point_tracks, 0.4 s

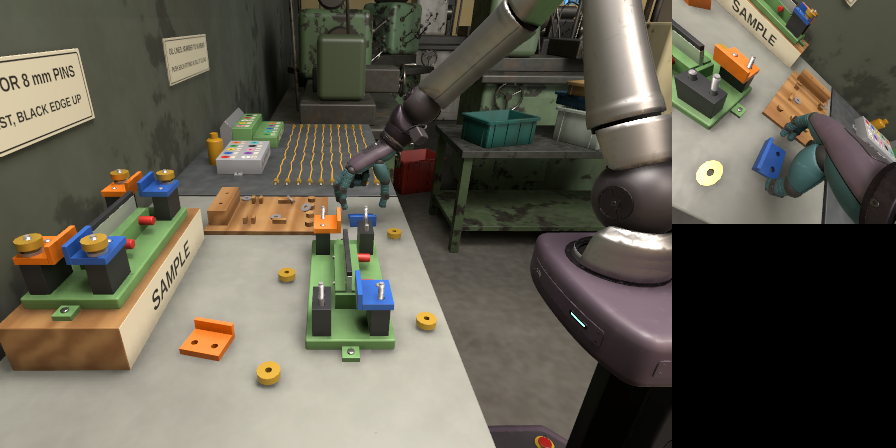R 60 -48 914, -1 90 44, -100 2 -7, 69, tips 15 5 124, 23 89 125, 6 89 125, -10 40 66, -22 39 59. Base. Camera 408, 1 -90 -44
0: (364.7, 148.0, 0.861)
1: (382.4, 201.0, 0.917)
2: (342.1, 201.6, 0.911)
3: (0.015, 0.005, 0.124)
4: (0.023, 0.089, 0.125)
5: (0.006, 0.089, 0.125)
6: (-0.010, 0.040, 0.066)
7: (-0.022, 0.039, 0.059)
base: (0.000, 0.000, 0.000)

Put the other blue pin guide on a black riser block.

0: (364.1, 153.7, 0.866)
1: (381.9, 206.1, 0.921)
2: (341.5, 206.7, 0.916)
5: (0.006, 0.090, 0.125)
7: (-0.021, 0.039, 0.059)
